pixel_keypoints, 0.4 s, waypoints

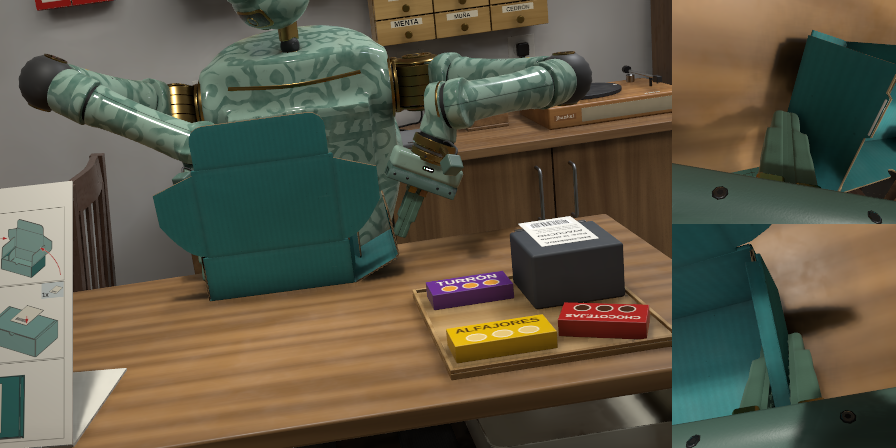R -195 78 1393, 12 97 -22, -99 13 3, 10. L 105 7 1398, -34 91 22, -94 -32 -12, 0. Base. Camera 1300, -13 -95 -28

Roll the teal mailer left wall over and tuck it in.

R371474503384579500369582499 L545364509527475489550478488 B500500500
